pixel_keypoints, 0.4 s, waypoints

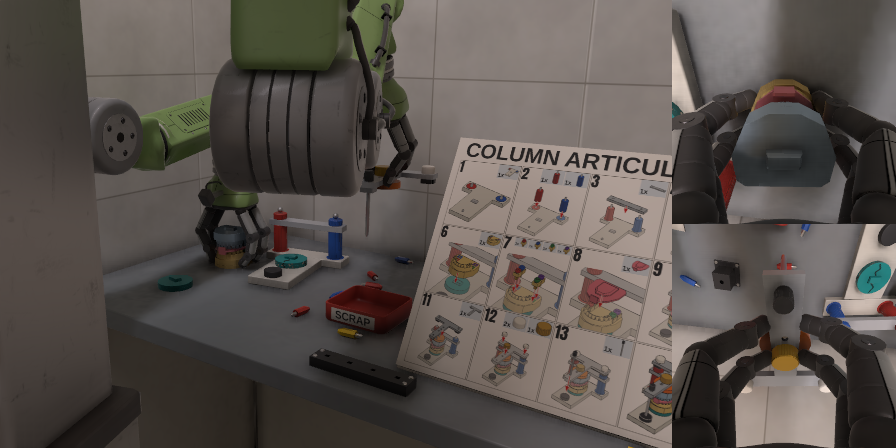R 68 -80 989, 9 88 47, -92 -11 38, 22, tips 18 -18 146, 18 20 146, -18 19 146, -18 -18 146. L -186 56 1144, -1 97 25, -92 -10 37, 45, tips 19 30 146, 18 -31 146, -18 -36 147, -18 36 146. Base. Camera 364, 1 -97 -25

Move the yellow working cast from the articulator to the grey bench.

R538310499550421502534419496t500521490i500467483m500468484r500529485 L395449500380542501413550499t500501500i500499500m500499500r500501500 B500500500
